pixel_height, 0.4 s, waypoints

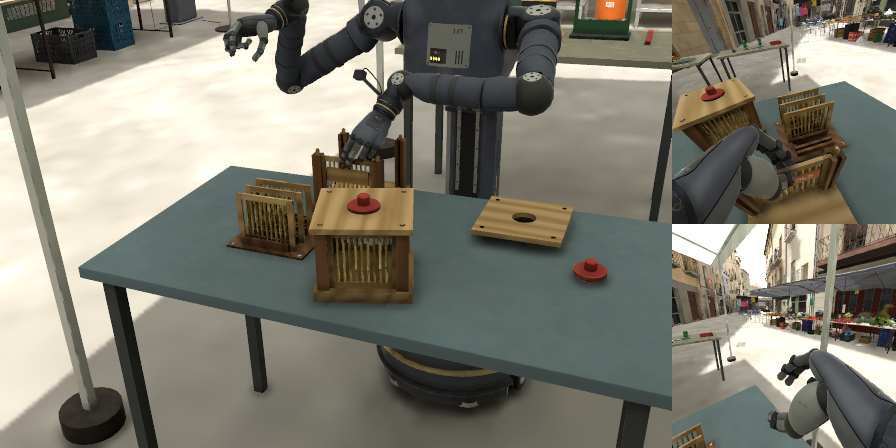R -250 401 1818, -19 68 -71, -92 -37 -11, 42, tips 15 18 124, 24 75 125, 7 75 126, -10 40 66, -22 39 60. L 0 635 1647, -45 88 18, 37 0 93, 2, tips 15 -37 124, 24 -54 126, 6 -55 125, -10 -42 59, -22 -41 53. Base. Camera 783, -2 44 90, 100 5 0

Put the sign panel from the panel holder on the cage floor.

R247071347521490511485t500507500i500493500m500492500r500500499l501500499 L347159149500500500507t500504500i500496500m500496500r500501501l501501501 B500500500
